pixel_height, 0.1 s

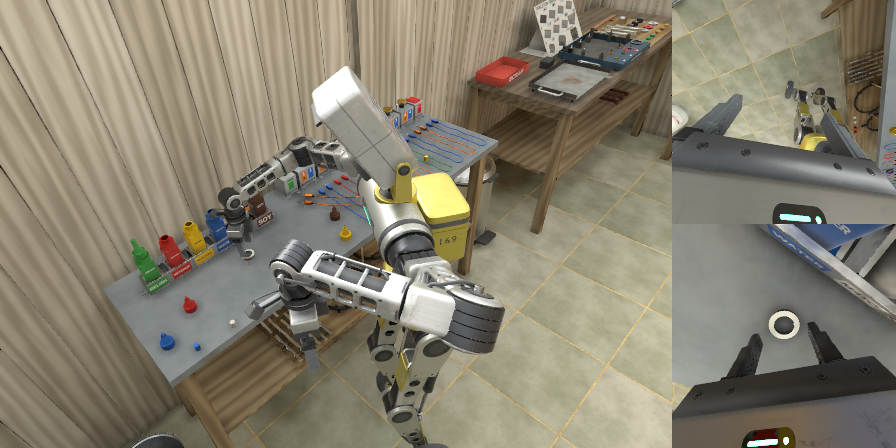R -410 1049 1129, 1 100 0, 8 0 100, 64. L -119 735 519, 0 100 0, -17 0 98, 110. Base. Camera 1095, -6 65 76, 100 9 0

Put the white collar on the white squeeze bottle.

R245249026 L308336360 B500500500
